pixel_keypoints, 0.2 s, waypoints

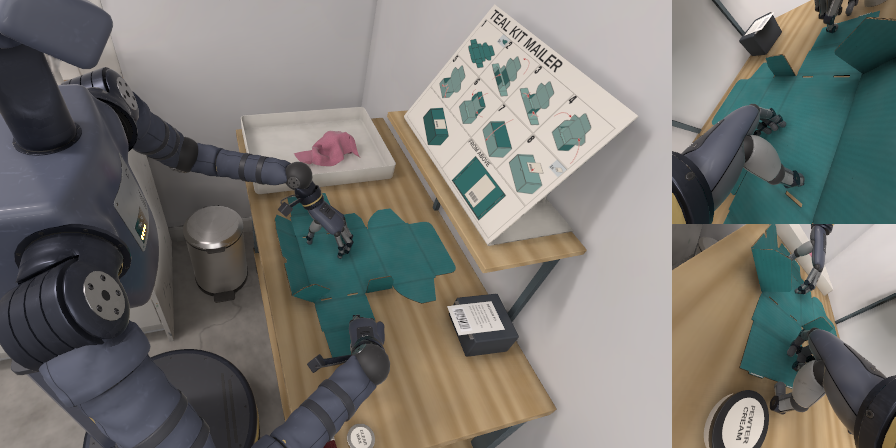R 56 288 990, 8 59 80, -6 -80 60, 29, tips 16 17 107, 16 77 107, 6 44 74, -10 40 66, -21 39 60. L -27 64 1177, -10 72 69, -91 -35 23, 81, tips 15 3 124, 21 -92 126, 4 -94 123, -12 -95 122, -28 -94 107. Base. Camera 920, 9 -68 -73

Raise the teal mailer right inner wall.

R521652513524700509522666513t500500500i500501500m500500500r500500499l500500500 L492494516473531512501549517t500492501i500501500m501501502r500500500l501499499 B500500500
